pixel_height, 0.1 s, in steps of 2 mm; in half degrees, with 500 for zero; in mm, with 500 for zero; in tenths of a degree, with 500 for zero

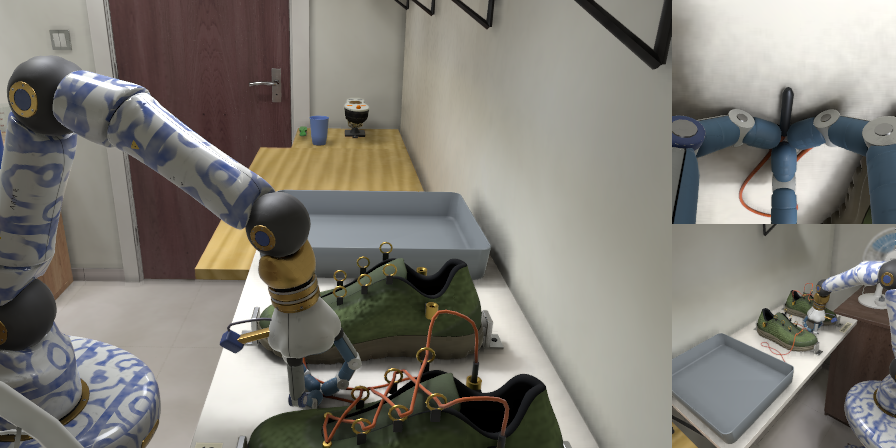R -15 491 619, 19 98 4, 34 -10 94, 6, tips 0 -11 132, 10 6 132, -9 5 132. Base. Camera 1567, 0 37 93, 100 -1 0

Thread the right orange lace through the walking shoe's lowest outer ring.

R320395538500500500494t500502498i496497497m504497497 B500500500
